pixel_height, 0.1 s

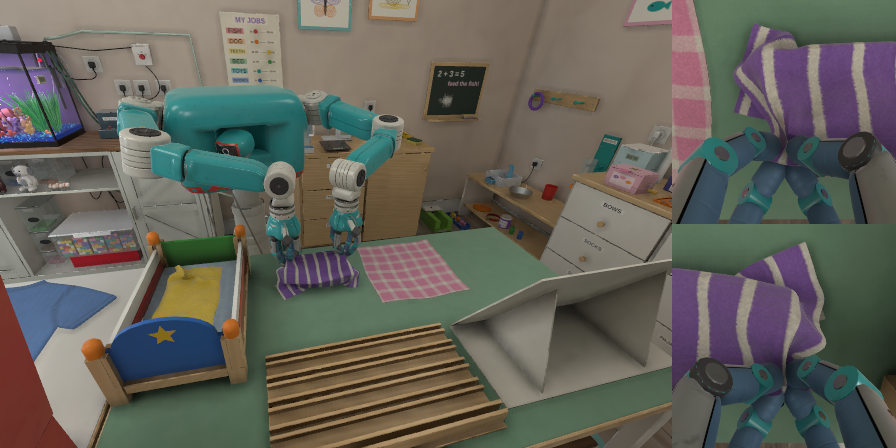R -119 471 644, 0 100 1, -86 -1 51, 4, tips 0 -9 121, 9 0 124, 0 8 124, -9 0 123. L 34 471 683, 0 100 0, -52 0 -85, 6, tips 0 11 122, 12 0 124, 0 -8 123, -10 0 123. Base. Camera 546, 1 50 87, 100 -3 0

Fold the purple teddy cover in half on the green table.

R285259079500500500496t500511494i475500482m500473482r523500484 L345251080500500500494t500486492i473500482m500522484r525500483 B500500500
